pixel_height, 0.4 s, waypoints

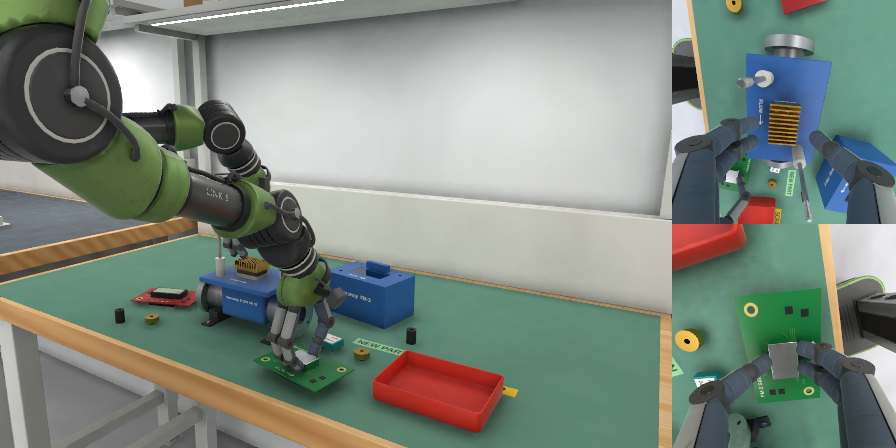R -49 363 734, -2 100 0, -67 -2 -74, 25, tips 0 -21 144, 12 21 146, -12 21 147. L -160 241 945, 0 100 0, 53 0 85, 54, tips 0 36 145, 12 -35 146, -12 -35 146. Base. Camera 404, 0 21 98, 100 0 0

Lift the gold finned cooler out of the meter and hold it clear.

R303362026500500500485t500513496i500488496m500487496 L251258134500500499486t500492500i500507500m500507500 B500500500
